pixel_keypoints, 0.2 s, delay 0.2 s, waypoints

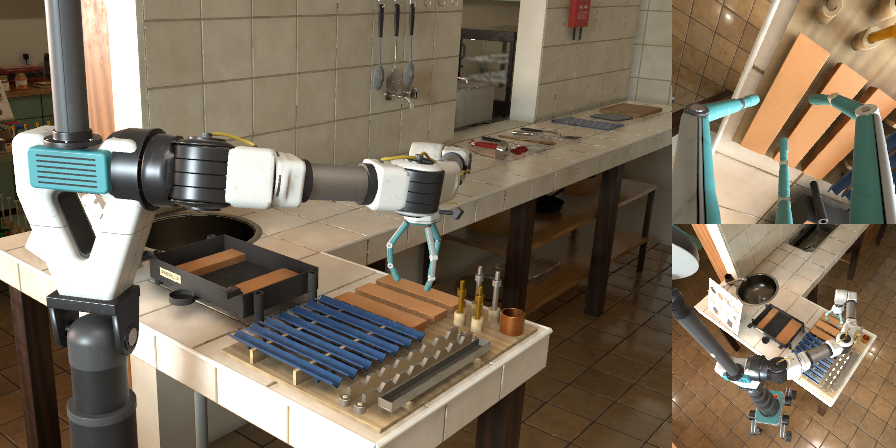R 197 131 1828, -2 95 31, -66 22 -72, 85, tips 0 -49 199, 42 25 199, -42 24 199. Base. Camera 743, 2 -95 -31

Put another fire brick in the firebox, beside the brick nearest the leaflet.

R582523504t500500500i500500500m500500500 B501500500
